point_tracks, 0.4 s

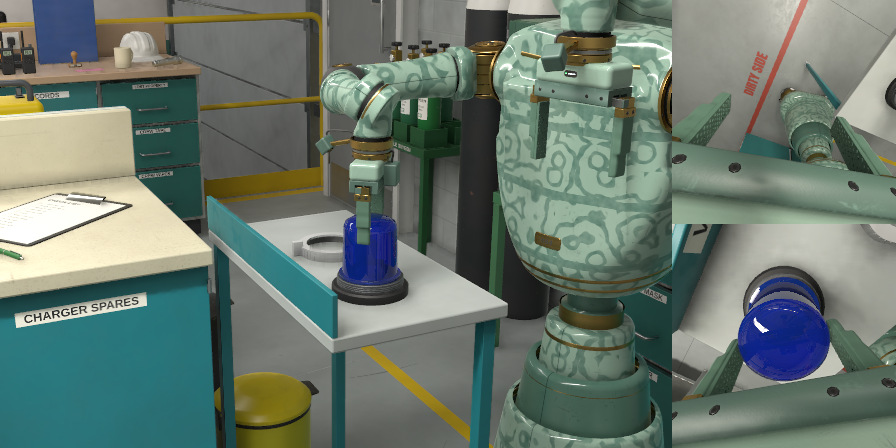R 57 6 1454, 0 95 30, 26 -29 92, 89. L 302 -84 1104, 0 95 30, -61 -24 76, 110. Base. Camera 1435, 0 -95 -30
0: (370.5, 156.0, 1.419)
1: (362.1, 236.8, 1.404)
2: (376.6, 217.6, 1.505)
10: (583.4, 60.1, 1.068)
11: (534.8, 147.5, 1.153)
12: (619.2, 166.4, 1.055)
base: (0.000, 0.000, 0.000)

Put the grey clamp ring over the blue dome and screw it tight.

0: (370.8, 154.8, 1.417)
1: (361.5, 236.9, 1.397)
2: (377.8, 215.5, 1.509)
10: (583.1, 60.1, 1.068)
11: (534.7, 147.6, 1.153)
12: (619.1, 166.4, 1.055)
